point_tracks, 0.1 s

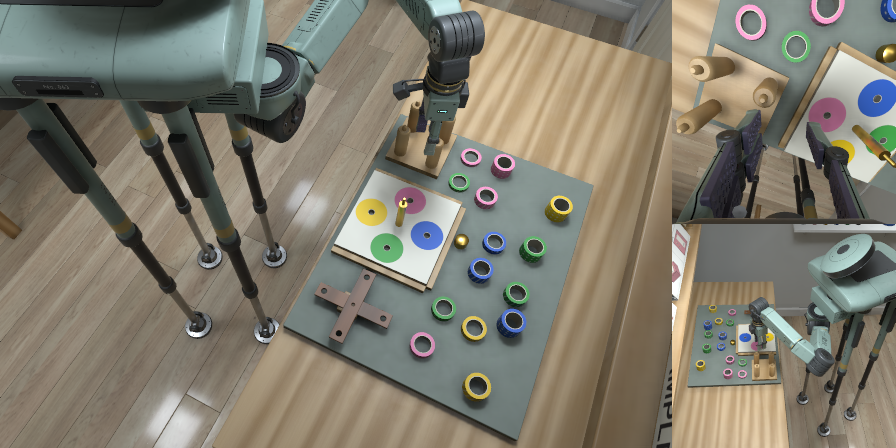R 185 -174 1011, -1 49 87, -3 87 -49, 46. Base. Camera 1819, 0 -48 -88
0: (439.6, 92.4, 0.906)
1: (427.2, 122.5, 1.027)
2: (429.1, 148.6, 0.995)
base: (0.000, 0.000, 0.000)

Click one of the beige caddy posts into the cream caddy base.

0: (453.1, 85.4, 0.919)
1: (439.7, 115.7, 1.040)
2: (442.0, 141.3, 1.009)
